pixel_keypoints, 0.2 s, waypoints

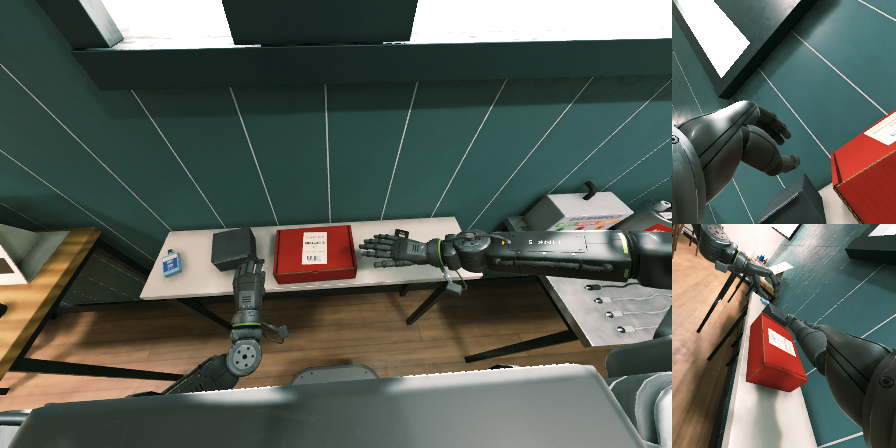R 138 110 589, -32 49 82, -90 -42 -10, 25, tips 46 87 63, 22 121 81, 3 129 86, -15 121 82, -33 103 71. L -196 117 588, -7 -40 91, 4 92 40, 24, tips 13 -21 104, 17 -58 105, 3 -57 105, -10 -58 102, -23 -60 92. Base. Head -4 53. Camera 1493, 0 -60 -80

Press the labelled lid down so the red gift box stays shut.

R543533580529563565517556566t500500500i500501499m500499500r500500500 L435592598445563582442539579t500500500i500500500m500500500r500500500l500500500 B500500500 E500499
